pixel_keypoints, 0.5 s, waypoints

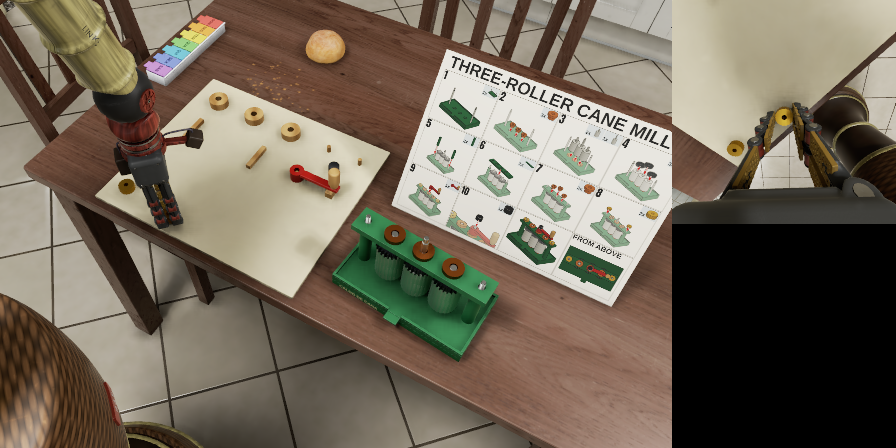R -305 -26 1062, -2 57 82, 30 79 -54, 28. Camera 898, 1 -57 -82

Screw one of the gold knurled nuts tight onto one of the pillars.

R382377402390439410395464413
